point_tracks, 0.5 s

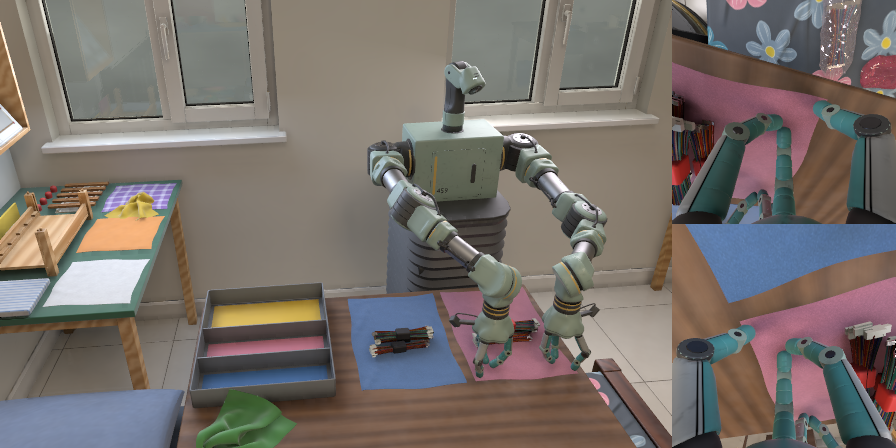R 373 337 1388, 2 88 47, 64 -38 67, 27, tips 0 -45 147, 9 5 147, -8 5 147. L 542 328 1400, 2 88 47, 77 29 -57, 28, tips 0 45 147, 9 -5 147, -9 -5 147. Base. Camera 973, -2 -88 -47
0: (492.9, 321.6, 1.332)
1: (483.1, 366.2, 1.372)
2: (491.9, 355.8, 1.404)
3: (0.000, -0.045, 0.147)
4: (0.009, 0.005, 0.147)
5: (-0.008, 0.005, 0.147)
10: (563.0, 316.7, 1.344)
11: (564.5, 360.0, 1.386)
12: (545.3, 351.9, 1.414)
13: (0.000, 0.045, 0.147)
14: (0.009, -0.005, 0.147)
15: (-0.009, -0.005, 0.147)
base: (0.000, 0.000, 0.000)

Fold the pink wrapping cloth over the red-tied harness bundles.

0: (492.5, 323.8, 1.335)
1: (482.8, 368.4, 1.375)
2: (491.6, 357.8, 1.407)
10: (562.5, 319.4, 1.347)
11: (564.0, 362.5, 1.390)
12: (544.8, 354.4, 1.417)
15: (-0.009, -0.006, 0.147)
